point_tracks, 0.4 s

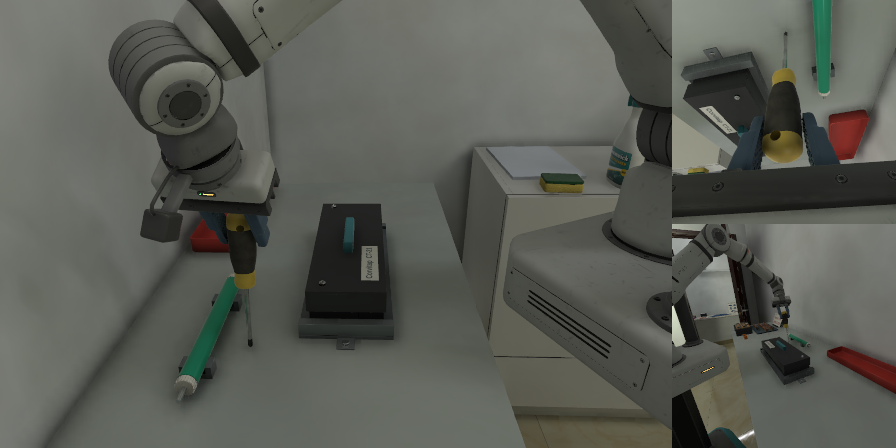R -108 10 566, 11 55 83, -98 -7 18, 35. Base. Camera 422, -2 -90 -43
0: (208.5, 164.4, 0.467)
1: (264.9, 233.7, 0.561)
2: (219.7, 230.3, 0.571)
base: (0.000, 0.000, 0.000)

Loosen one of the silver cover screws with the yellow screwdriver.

0: (227.0, 140.9, 0.507)
1: (265.9, 237.6, 0.567)
2: (223.6, 234.8, 0.576)
